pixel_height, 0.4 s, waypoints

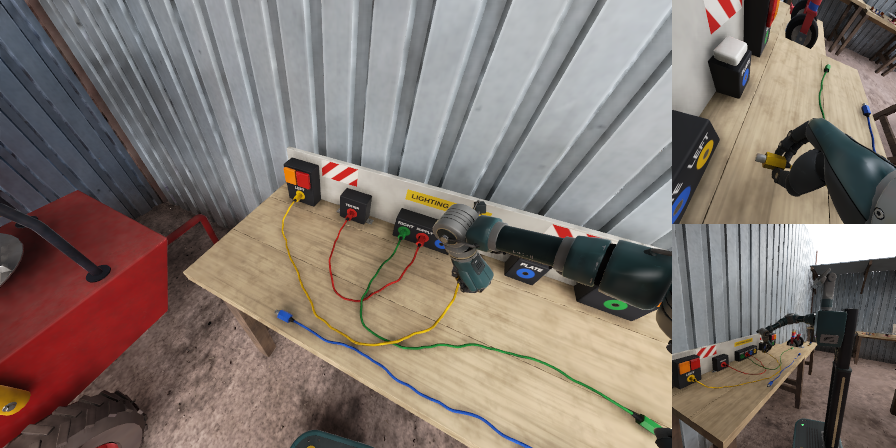R 338 567 351, 0 96 29, 74 20 -65, 13, tips 15 31 124, 23 59 125, 7 59 124, -10 43 56, -22 41 51. Base. Camera 622, 0 71 70, 100 0 0

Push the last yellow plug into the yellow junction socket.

R457271043501495501487t503520493i498488496m499493497r500500500l500500500 B500500500
